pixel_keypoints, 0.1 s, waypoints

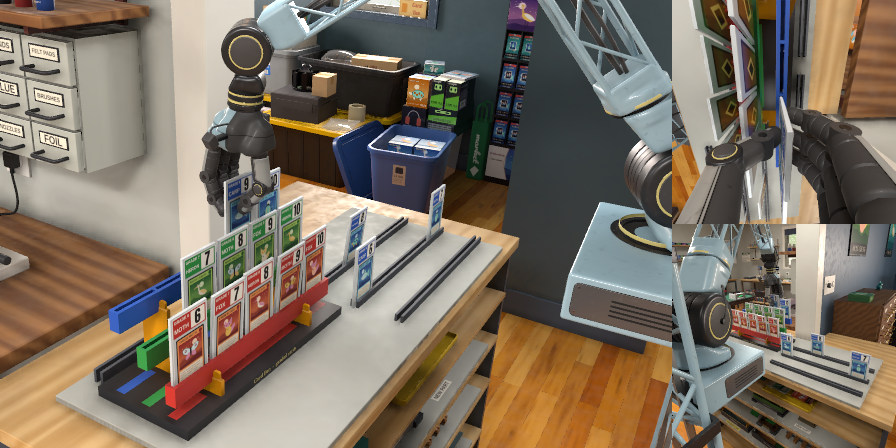R -175 -41 1261, -12 89 44, -84 -33 44, 0, tips 0 -13 175, 30 9 178, 0 10 177, -30 11 178. Base. Camera 743, 5 -91 -40

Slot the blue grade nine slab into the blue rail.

R407380503408476502397470504t500527485i500481491m500486494r500484493 B501500500
